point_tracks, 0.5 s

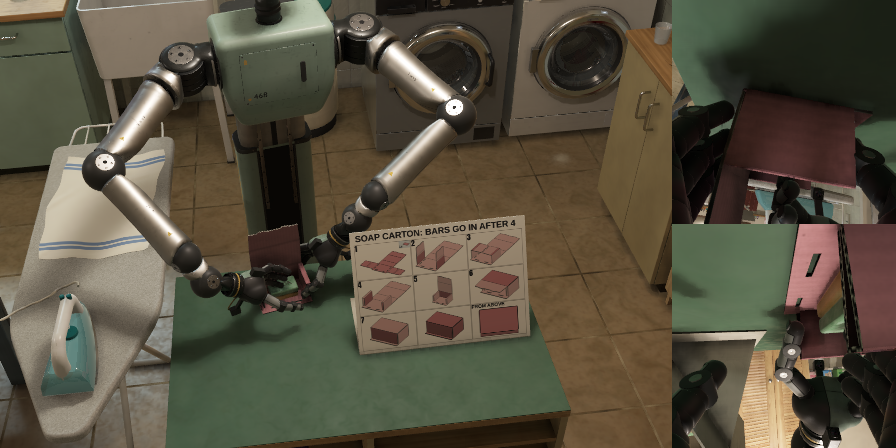R -118 171 2094, 80 15 58, -39 -60 70, 90, tips 0 -54 145, 23 53 147, 0 53 146, -23 53 147. L -94 141 2171, -63 66 41, 32 70 -64, 78, tips 0 51 145, 23 -45 147, 0 -44 147, -23 -46 147. Base. Camera 1561, -4 -75 -66
0: (246.9, 285.9, 2.025)
1: (295.8, 305.6, 2.056)
2: (280.6, 276.9, 2.132)
3: (0.000, -0.054, 0.145)
4: (0.023, 0.053, 0.147)
5: (0.000, 0.053, 0.146)
6: (-0.023, 0.053, 0.147)
10: (327.7, 246.8, 2.122)
11: (304.7, 290.9, 2.139)
12: (293.7, 263.2, 2.203)
13: (0.000, 0.051, 0.145)
14: (0.023, -0.045, 0.147)
15: (0.000, -0.044, 0.147)
16: (-0.023, -0.046, 0.147)
base: (0.000, 0.000, 0.000)

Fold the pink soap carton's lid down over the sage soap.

0: (246.9, 287.5, 2.031)
1: (295.7, 307.4, 2.060)
2: (280.7, 279.4, 2.139)
3: (0.000, -0.055, 0.145)
4: (0.023, 0.049, 0.147)
6: (-0.023, 0.054, 0.147)
10: (328.1, 247.3, 2.122)
11: (304.0, 288.8, 2.145)
12: (295.0, 266.2, 2.196)
13: (0.000, 0.033, 0.144)
14: (0.023, -0.034, 0.146)
15: (0.000, -0.036, 0.146)
16: (-0.023, -0.038, 0.146)
